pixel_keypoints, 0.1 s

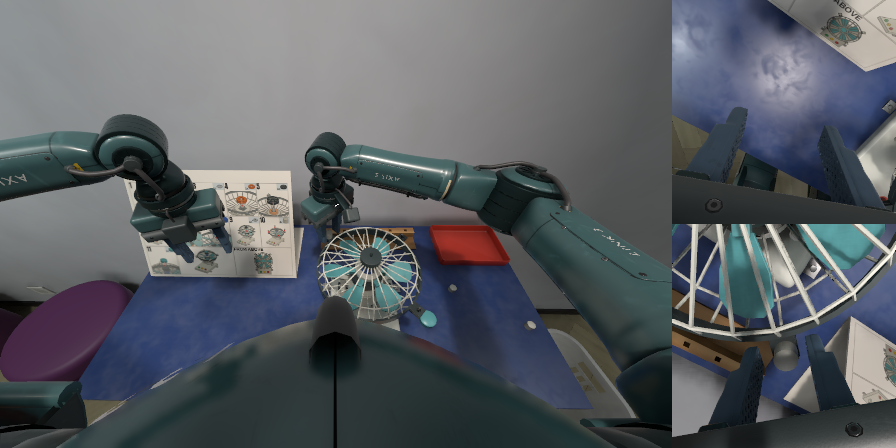R -16 21 543, 0 67 74, -72 52 -47, 35. L -241 50 422, 0 68 74, 94 -24 22, 57. Base. Head 0 48. Camera 1387, 0 -67 -74

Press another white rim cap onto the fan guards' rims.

R494439456 L339467500 B500500500
